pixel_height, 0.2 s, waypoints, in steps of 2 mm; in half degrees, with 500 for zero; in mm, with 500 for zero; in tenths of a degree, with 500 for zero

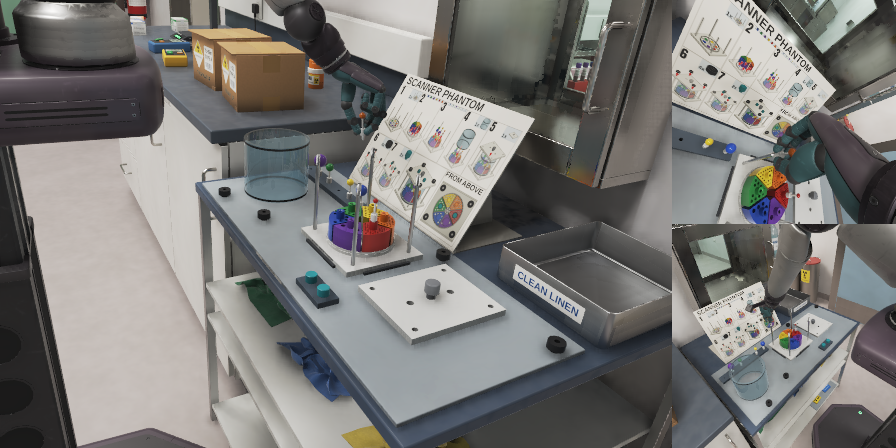R 75 321 1085, 8 99 -11, 97 -5 23, 2, tips 15 34 123, 24 52 125, 5 51 124, -10 43 56, -22 42 51. Base. Camera 1317, 3 44 90, 100 -6 0

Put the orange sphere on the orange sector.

R377136500500508500498t501514495i497490496m500493496r500500500l501499501
